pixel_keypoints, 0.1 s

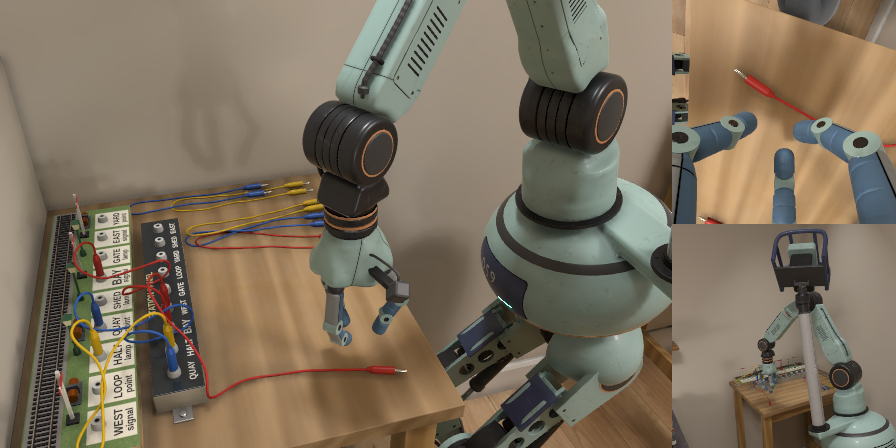R 19 126 782, 2 83 55, -100 4 -3, 29, tips 0 -34 147, 15 9 146, -15 9 146. Base. Camera 612, 0 -83 -55

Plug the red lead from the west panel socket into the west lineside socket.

R536548498555663496516664499t500500500i500500500m500500500 B500500500
